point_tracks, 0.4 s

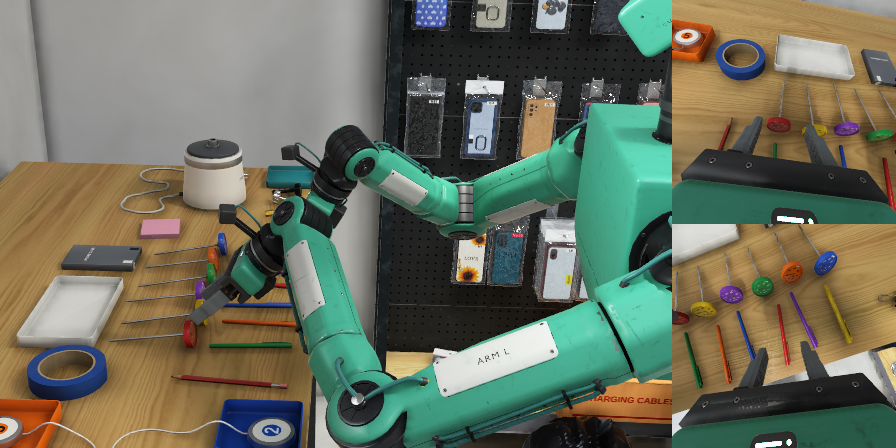R -77 39 1569, -50 76 42, 19 -38 91, 48. L -205 125 1389, -74 59 33, 9 -39 92, 62. Camera 750, 2 -92 -40
0: (325.0, 192.5, 1.518)
1: (286.9, 253.3, 1.538)
2: (295.9, 237.6, 1.600)
10: (258.4, 259.0, 1.350)
11: (209.3, 291.0, 1.427)
12: (197.3, 316.2, 1.352)

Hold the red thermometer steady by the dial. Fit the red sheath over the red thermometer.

0: (322.3, 194.6, 1.520)
1: (285.6, 252.9, 1.549)
2: (292.0, 241.8, 1.592)
10: (256.8, 262.5, 1.352)
11: (207.2, 295.6, 1.425)
12: (196.5, 318.5, 1.357)
